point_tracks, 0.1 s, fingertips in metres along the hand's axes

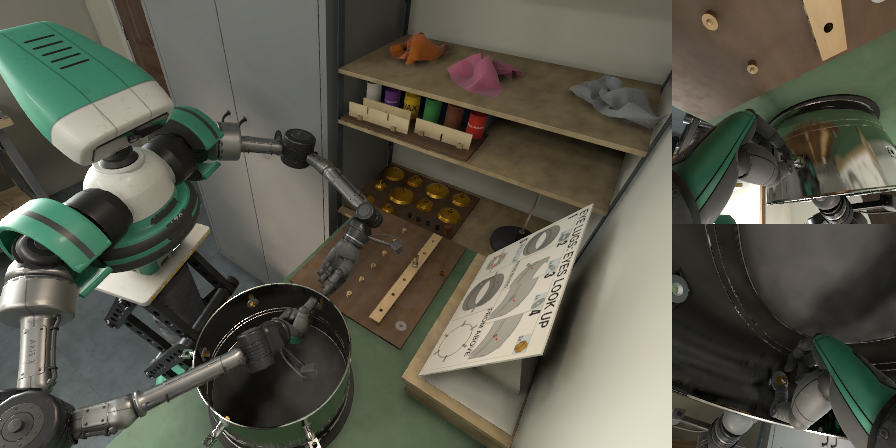R -47 189 857, 51 -58 64, -15 67 73, 10, tips 17 29 106, 17 65 108, 7 43 68, -10 42 59, -21 40 54. L -24 165 883, -52 58 -63, 21 -62 -75, 0, tips 14 -37 124, 17 -53 125, 7 -45 63, -10 -43 56, -22 -42 51. Base. Camera 833, 0 -73 -68
0: (283.9, 344.8, 0.780)
1: (315.4, 300.8, 0.846)
2: (314.0, 307.4, 0.868)
3 thumb: (0.017, 0.029, 0.106)
4 index: (0.017, 0.065, 0.108)
5 middle: (0.007, 0.043, 0.068)
6 ring: (-0.010, 0.042, 0.059)
7 little: (-0.021, 0.040, 0.054)
10: (349.3, 259.4, 0.958)
11: (325.6, 289.7, 0.875)
12: (324.0, 293.7, 0.890)
13 thumb: (0.014, -0.037, 0.124)
14 index: (0.017, -0.053, 0.125)
15 middle: (0.007, -0.045, 0.063)
16 ring: (-0.010, -0.043, 0.056)
17 little: (-0.022, -0.042, 0.051)
base: (0.000, 0.000, 0.000)

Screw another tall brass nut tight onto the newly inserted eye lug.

0: (284.0, 345.1, 0.781)
1: (313.7, 300.4, 0.849)
2: (316.2, 308.9, 0.867)
3 thumb: (0.017, 0.029, 0.107)
4 index: (0.018, 0.065, 0.108)
5 middle: (0.006, 0.043, 0.073)
6 ring: (-0.010, 0.041, 0.063)
7 little: (-0.021, 0.038, 0.057)
10: (349.2, 259.1, 0.958)
11: (326.5, 290.3, 0.875)
12: (322.4, 292.2, 0.891)
13 thumb: (0.017, -0.047, 0.120)
14 index: (0.018, -0.046, 0.123)
15 middle: (0.007, -0.045, 0.064)
